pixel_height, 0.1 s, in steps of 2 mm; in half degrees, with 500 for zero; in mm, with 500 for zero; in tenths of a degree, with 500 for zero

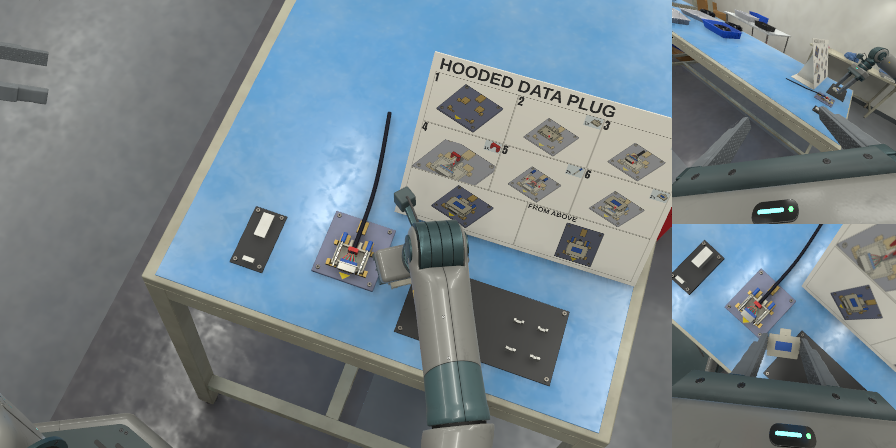R 117 1287 587, -8 95 31, 97 0 24, 59. L -476 1165 876, 92 38 8, 25 -43 -87, 128. Base. Camera 2102, 0 89 46, 100 -1 0

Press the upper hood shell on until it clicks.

R380256407501525501488 L039075468500500500500 B500500500
